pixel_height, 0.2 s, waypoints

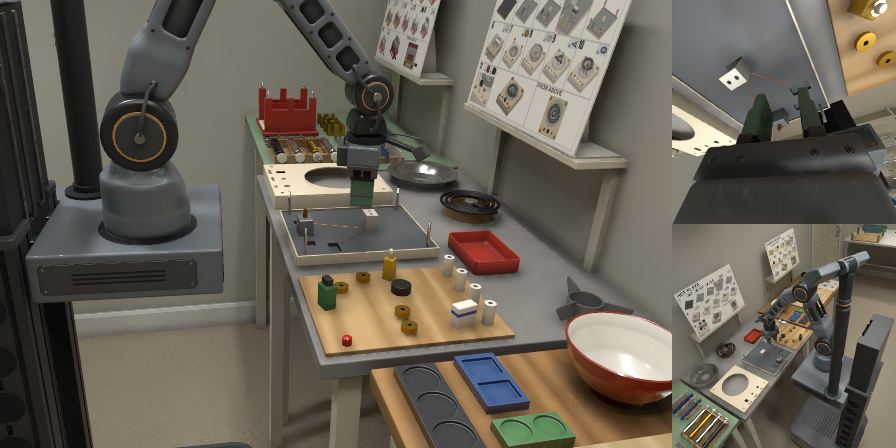R 65 384 1026, 0 100 1, -11 1 -99, 34. Base. Camera 501, 2 40 92, 100 -5 0

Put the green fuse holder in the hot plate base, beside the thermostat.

R356200118500519500500 B500500500
